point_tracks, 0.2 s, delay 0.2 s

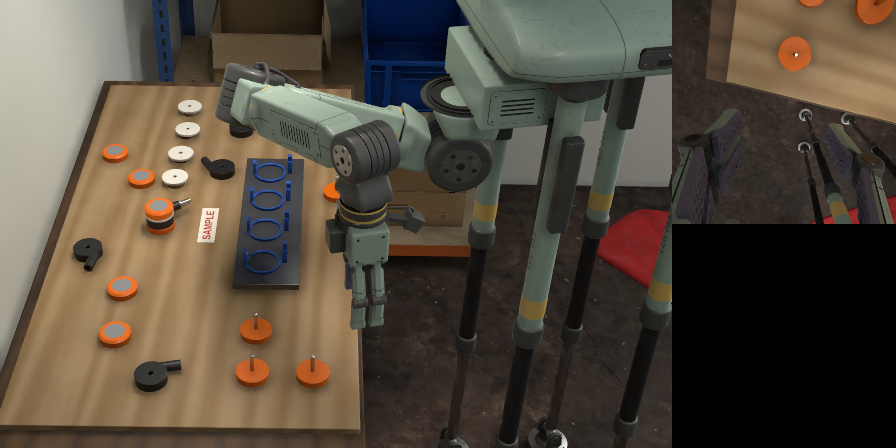R 32 104 1436, -2 79 61, -24 -60 77, 71. Base. Camera 1932, 2 -79 -61
0: (360.9, 229.6, 1.363)
1: (366.6, 318.5, 1.401)
2: (349.8, 276.2, 1.471)
base: (0.000, 0.000, 0.000)

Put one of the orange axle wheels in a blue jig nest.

0: (313.6, 262.4, 1.399)
1: (320.8, 344.9, 1.442)
2: (305.4, 308.6, 1.502)
